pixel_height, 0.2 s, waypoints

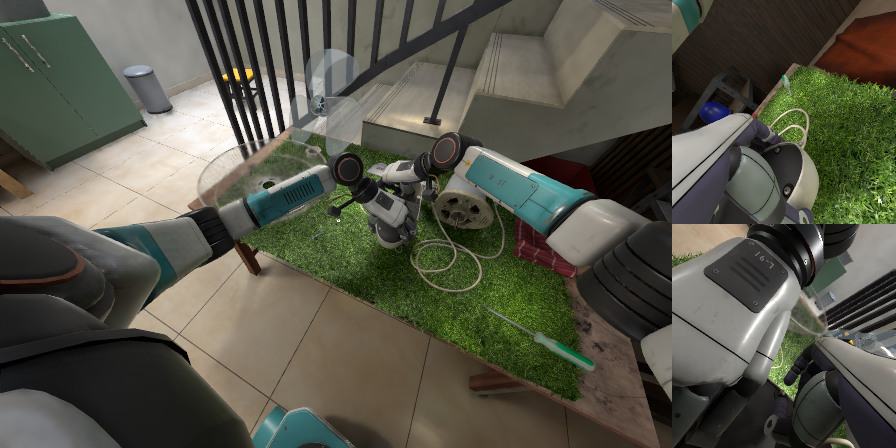R 159 445 465, 8 98 16, -84 -1 54, 4, tips 18 31 104, 18 64 105, 6 36 87, -8 32 78, -18 32 70. L 144 476 356, 23 97 7, -86 16 49, 80, tips 14 -1 122, 21 -95 121, 3 -98 123, -13 -104 119, -28 -93 102. Camera 544, 0 77 64, 100 0 0

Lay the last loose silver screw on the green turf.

R391196098501514502501t500500500i500500500m500500500r500500500l500500500 L389234067500500500485t500479499i500505501m500506500r501510502l500499500
